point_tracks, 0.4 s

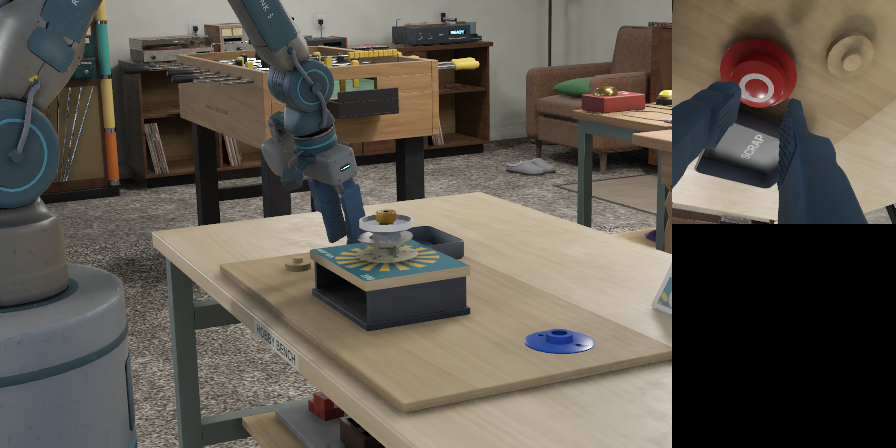R 5 13 1707, 22 87 45, -61 -23 76, 37. Camera 460, -4 -97 -22
0: (320.1, 161.3, 1.654)
1: (349.7, 236.1, 1.685)
2: (326.8, 227.1, 1.729)

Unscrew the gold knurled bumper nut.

0: (327.6, 123.5, 1.623)
1: (349.9, 205.4, 1.631)
2: (346.3, 195.9, 1.684)
